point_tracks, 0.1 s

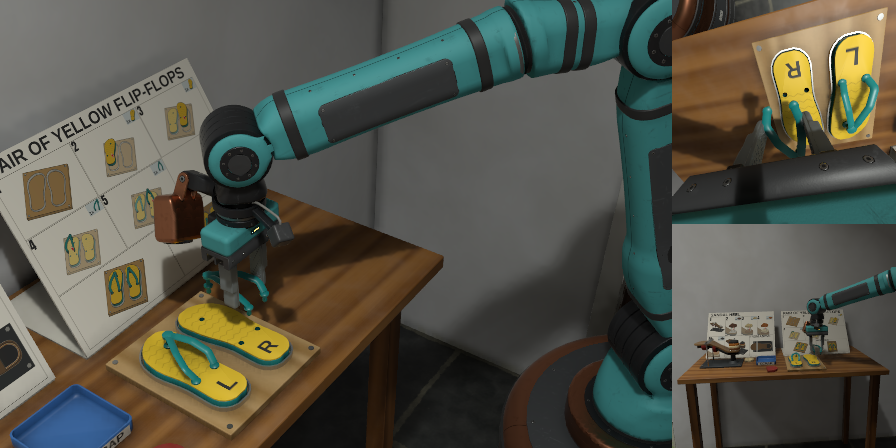R -127 88 1185, -1 82 57, -55 47 -69, 48. Camera 827, 1 -83 -56
0: (239.2, 214.6, 1.117)
1: (259.1, 273.5, 1.208)
2: (228.5, 299.0, 1.162)

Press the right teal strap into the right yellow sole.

0: (231.0, 233.8, 1.108)
1: (248.4, 294.7, 1.194)
2: (222.9, 315.7, 1.156)
